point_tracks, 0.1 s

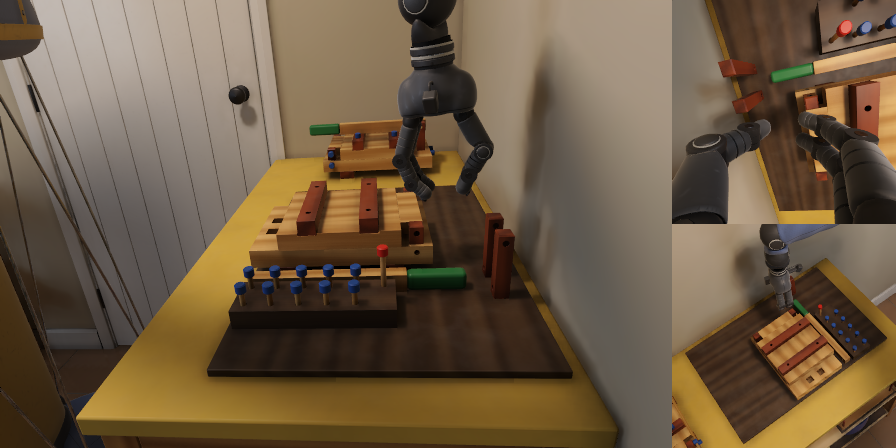R 168 -64 700, 18 90 40, -92 1 38, 34, tips 0 -29 177, 15 28 178, -15 27 178. Base. Camera 394, -8 -91 -40
0: (436.0, 104.7, 0.651)
1: (460.9, 181.1, 0.690)
2: (425.5, 182.7, 0.710)
3: (0.000, -0.029, 0.177)
4: (0.015, 0.028, 0.178)
5: (-0.015, 0.027, 0.178)
base: (0.000, 0.000, 0.000)

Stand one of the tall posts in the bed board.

0: (468.8, 109.5, 0.638)
1: (496.7, 186.3, 0.671)
2: (459.9, 188.8, 0.696)
5: (-0.015, 0.028, 0.178)
